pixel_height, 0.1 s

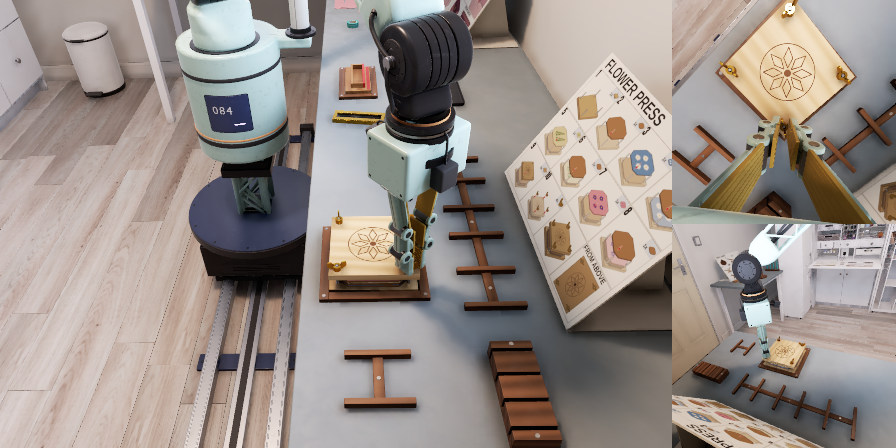R 95 599 606, 0 100 0, 79 0 61, 13. Base. Camera 674, -3 65 76, 100 4 0

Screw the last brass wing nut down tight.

R409255074500499500525 B500500500
